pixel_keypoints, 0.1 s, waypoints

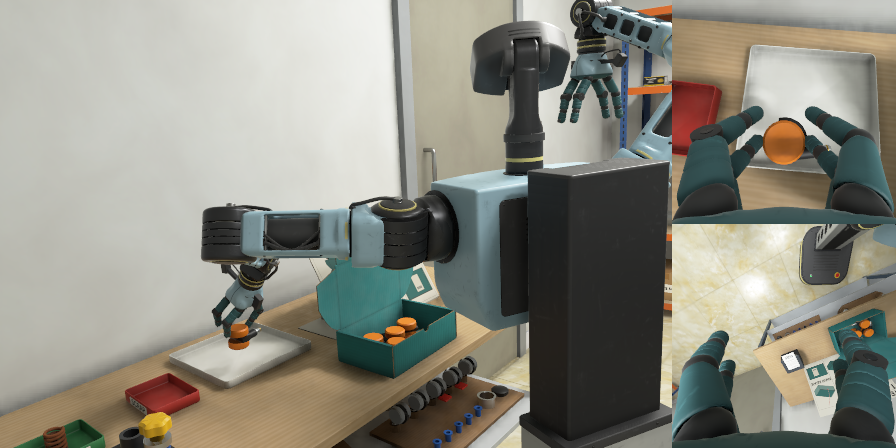R 574 -246 1303, 8 98 20, -92 14 -36, 112, tips 19 -66 131, 19 66 131, -19 66 131, -19 -66 131. L -243 234 1373, -37 77 52, 63 -20 75, 42, tips 19 29 131, 19 -29 131, -19 -31 132, -19 31 132. Base. Camera 607, -7 -98 -20

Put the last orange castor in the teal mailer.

R753254500773333500729339500 L418569479413618482393631481t500500500i500500500m500504500r500495499 B500500500
